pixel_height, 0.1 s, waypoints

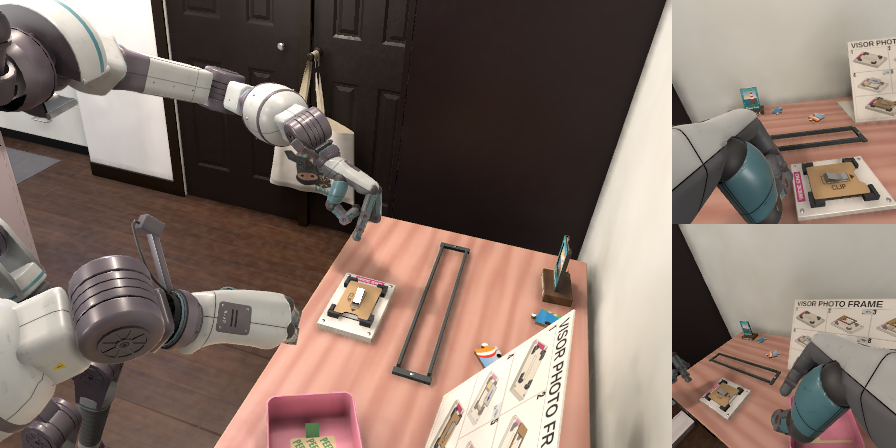R -73 532 577, 6 74 67, 100 1 -10, 10, tips 21 36 153, 23 79 155, 9 54 92. L 75 663 1010, 3 89 -46, -98 11 16, 0, tips 30 -54 100, 26 -59 154, 9 -54 93. Base. Camera 776, 2 54 84, 100 -4 0

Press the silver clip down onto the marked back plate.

R266321242498500500501t500500500i500500500 L357214129485497510500t501500501i500501499m500500500 B500500500
